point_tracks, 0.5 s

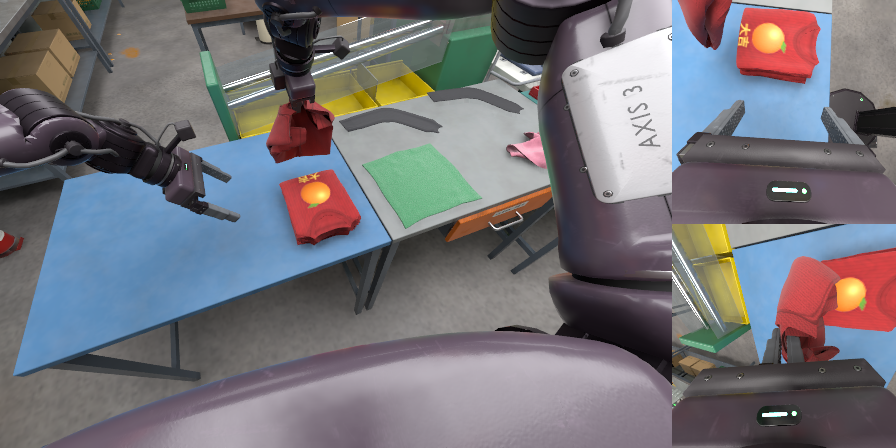R -94 -274 587, -15 19 97, 34 93 -13, 7. L -236 -62 561, 53 28 80, 36 78 -51, 110. Base. Camera 622, 0 -56 -83
0: (293.8, 61.8, 0.470)
1: (292.1, 98.7, 0.588)
2: (295.9, 109.1, 0.585)
10: (170.1, 170.8, 0.465)
11: (232.1, 217.5, 0.527)
12: (223.3, 174.9, 0.594)
base: (0.000, 0.000, 0.000)

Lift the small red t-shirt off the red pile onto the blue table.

0: (293.7, 61.8, 0.470)
1: (292.0, 98.7, 0.588)
2: (295.8, 109.0, 0.585)
10: (170.2, 170.8, 0.465)
11: (232.1, 217.5, 0.528)
12: (223.3, 174.9, 0.594)
